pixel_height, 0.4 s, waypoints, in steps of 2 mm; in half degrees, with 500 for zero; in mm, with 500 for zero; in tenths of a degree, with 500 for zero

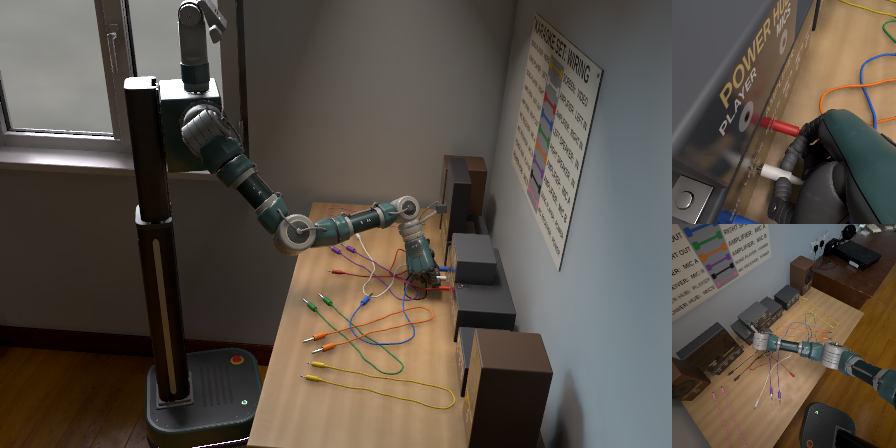R 309 955 1507, 52 84 17, -8 24 -97, 0, tips 17 35 106, 19 56 108, 7 45 62, -10 43 56, -22 41 51. Base. Camera 1767, 1 46 89, 100 -2 0

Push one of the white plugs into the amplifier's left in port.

R443279407500501496499t504520488i505480485m500500501r500500500l500500500 B500500500
